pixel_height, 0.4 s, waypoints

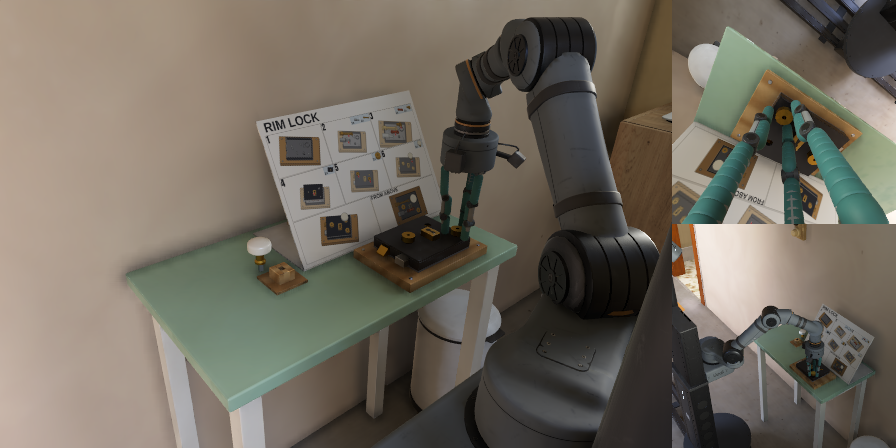R 251 493 922, 0 100 1, 42 1 -91, 33. Base. Camera 558, 1 47 88, 100 -1 0

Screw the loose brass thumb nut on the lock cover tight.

R457227065500441500481
